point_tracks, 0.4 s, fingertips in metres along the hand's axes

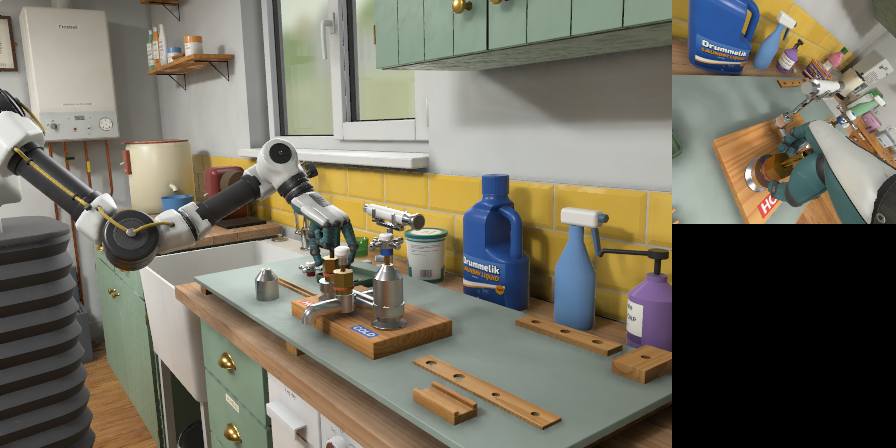R -8 71 1121, 4 98 17, 89 4 -46, 42, tips 15 18 125, 23 76 125, 7 75 125, -10 41 64, -22 39 57. Base. Camera 416, -4 -98 -18
0: (328.4, 198.4, 1.101)
1: (317.1, 258.1, 1.136)
2: (345.4, 260.4, 1.107)
3 thumb: (0.015, 0.018, 0.125)
4 index: (0.023, 0.076, 0.125)
5 middle: (0.007, 0.075, 0.125)
6 ring: (-0.010, 0.041, 0.064)
7 little: (-0.022, 0.039, 0.057)
base: (0.000, 0.000, 0.000)

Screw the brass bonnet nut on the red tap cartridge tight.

0: (328.4, 198.1, 1.100)
1: (316.3, 261.2, 1.108)
2: (345.1, 256.8, 1.134)
6 ring: (-0.010, 0.041, 0.066)
7 little: (-0.021, 0.039, 0.060)
